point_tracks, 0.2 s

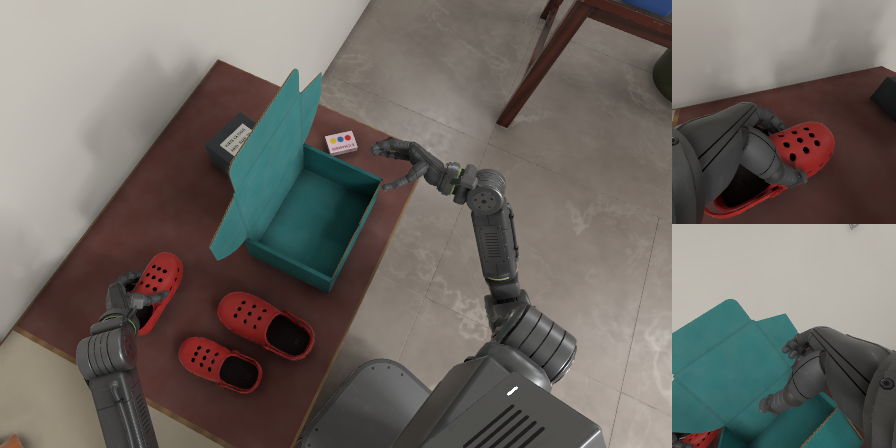R 89 -109 866, -97 26 3, -24 -94 24, 68, tips 13 -1 105, 18 80 105, 3 80 105, -10 81 102, -24 81 89. L -368 122 892, 39 -16 91, 85 43 -29, 58, tips 13 -4 104, 18 -74 105, 3 -75 105, -11 -73 103, -24 -71 91. Base. Camera 966, 6 -37 -93
0: (441.9, 149.7, 0.863)
1: (387.4, 187.3, 0.856)
2: (375.1, 145.6, 0.877)
3: (0.013, -0.001, 0.105)
4: (0.018, 0.080, 0.105)
5: (0.003, 0.080, 0.105)
6: (-0.010, 0.081, 0.102)
7: (-0.024, 0.081, 0.089)
10: (96.2, 304.6, 0.783)
11: (163.8, 294.2, 0.880)
12: (134.7, 275.6, 0.903)
13: (0.013, -0.004, 0.104)
14: (0.018, -0.074, 0.105)
15: (0.003, -0.075, 0.105)
16: (-0.011, -0.073, 0.103)
17: (-0.024, -0.071, 0.091)
base: (0.000, 0.000, 0.000)

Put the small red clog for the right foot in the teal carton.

0: (441.8, 149.9, 0.862)
1: (387.4, 187.6, 0.855)
2: (375.0, 145.7, 0.876)
3: (0.013, -0.001, 0.104)
6: (-0.010, 0.080, 0.102)
10: (91.3, 346.3, 0.750)
11: (155.6, 319.6, 0.852)
12: (128.0, 307.2, 0.866)
13: (0.012, -0.020, 0.104)
14: (0.018, -0.066, 0.105)
15: (0.003, -0.070, 0.105)
16: (-0.011, -0.071, 0.103)
17: (-0.023, -0.070, 0.092)
